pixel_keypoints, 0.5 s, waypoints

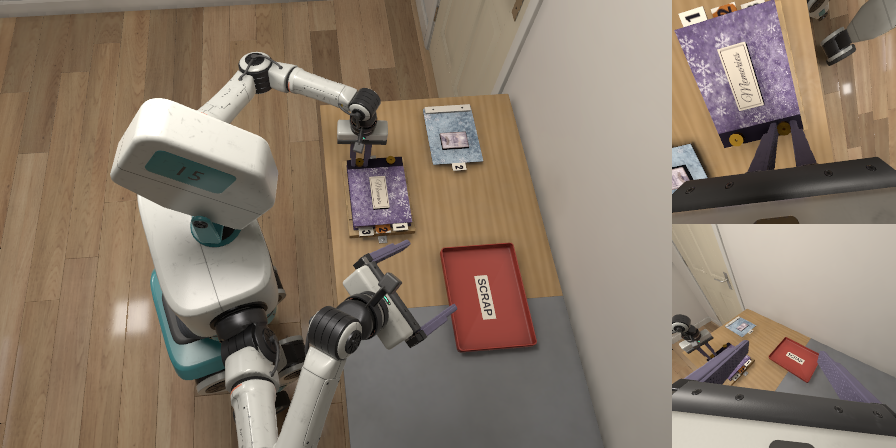R 158 97 972, 62 -22 75, 56 80 -22, 128. L 67 -179 1551, -1 42 91, -100 -2 0, 23. Base. Camera 2193, 1 -42 -91

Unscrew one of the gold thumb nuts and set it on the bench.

R551613500 L525369500521408498524401502 B500500500
